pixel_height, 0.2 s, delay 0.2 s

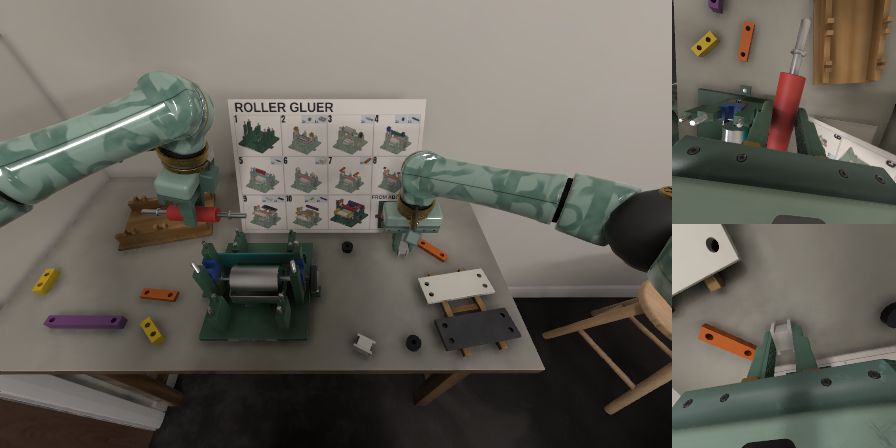R 153 516 387, 0 100 1, -100 0 0, 21. L -262 376 359, -26 97 2, 5 -1 100, 28. Base. Head 0 49. Camera 535, 0 75 66, 100 0 0

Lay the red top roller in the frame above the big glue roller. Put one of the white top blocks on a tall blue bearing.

R402245018500500500479 L230232174499493500472 B500500500
